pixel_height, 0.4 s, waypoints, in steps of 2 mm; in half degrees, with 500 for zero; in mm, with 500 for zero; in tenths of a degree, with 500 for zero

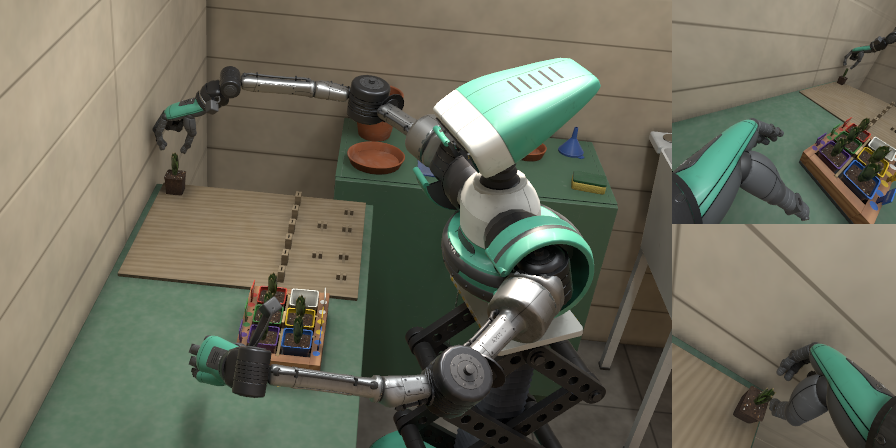R -326 970 1893, -16 99 1, -98 -16 8, 34, tips 15 22 125, 24 72 126, 7 72 125, -10 41 66, -21 39 60. L -97 981 1134, 28 72 63, 91 0 -41, 96, tips 15 12 123, 21 -106 124, 4 -106 125, -13 -107 122, -28 -104 102. Base. Camera 1964, 4 52 85, 100 -7 0

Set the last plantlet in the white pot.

R173156482500500500488t500507500i500491500m500494500r500500500l500500500 L236358492 B500500500
